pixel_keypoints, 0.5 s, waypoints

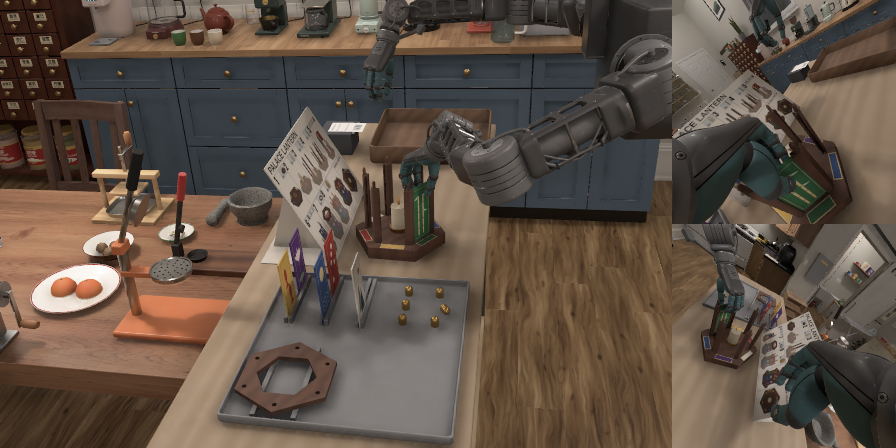R 128 -361 2075, 7 87 48, -59 43 -69, 28, tips 15 26 124, 24 68 125, 6 69 125, -10 41 66. L 211 -85 1828, 4 85 52, 61 39 -69, 17, tips 15 -31 124, 21 -63 125, 4 -62 125, -12 -62 122. Base. Camera 988, -7 -87 -48

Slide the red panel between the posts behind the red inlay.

R543241500549301499541307501t500500500i500500500m500499499r500500500 L584355487589428486577419488t500501500i500498500m500498500r500497500 B500500500
